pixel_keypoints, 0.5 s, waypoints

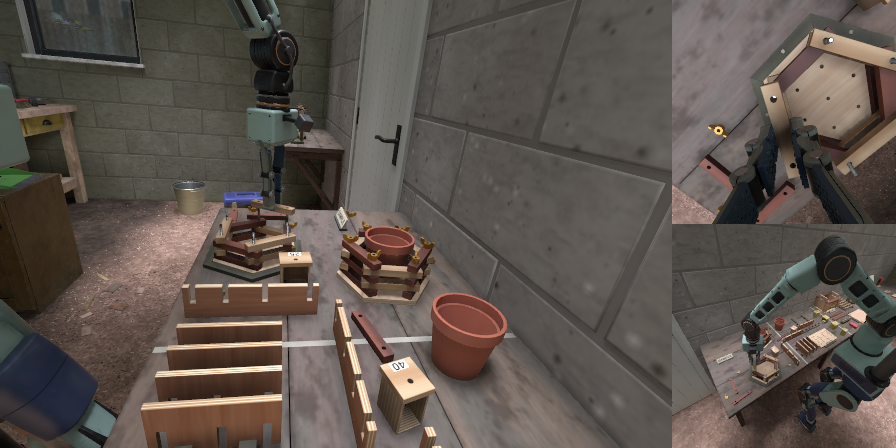R -135 -53 703, -8 92 38, -36 33 -87, 16. Base. Camera 334, 8 -92 -38

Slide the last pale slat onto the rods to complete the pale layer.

R437396514439476509433482518 B500500500
